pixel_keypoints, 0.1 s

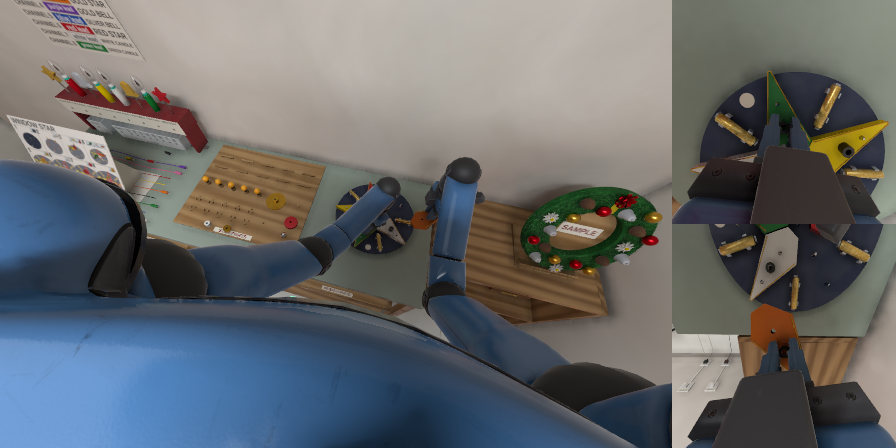R 319 -36 788, 1 41 91, 4 -91 41, 16. L 111 19 895, -22 56 80, -54 -75 38, 16. Base. Camera 851, 0 -45 -89

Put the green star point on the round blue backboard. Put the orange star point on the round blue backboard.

R608454500594487504593479496 L539478501524500503532513499 B500500500
